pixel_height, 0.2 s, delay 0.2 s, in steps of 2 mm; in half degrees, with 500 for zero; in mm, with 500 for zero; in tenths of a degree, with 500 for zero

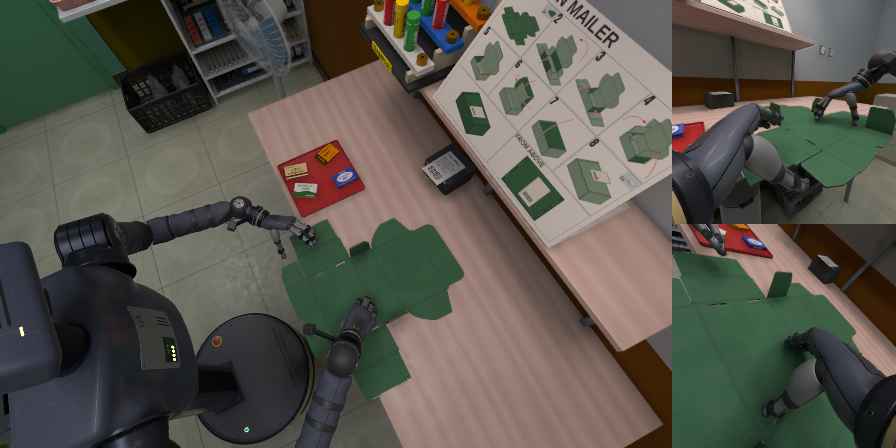R -33 1060 163, -12 99 12, 50 -4 86, 96, tips 15 -12 122, 21 106 124, 4 107 125, -13 107 122, -28 104 102. L -196 1037 370, 47 57 -67, -84 51 -15, 96, tips 15 12 123, 21 -106 124, 4 -106 125, -13 -107 122, -28 -104 102. Base. Camera 1926, -7 91 40, 100 7 0

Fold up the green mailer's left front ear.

R351319427498500503492t501505501i500500500m498492503r500500500l500500500 L302260437500500501500t500501500m500501500 B500500500
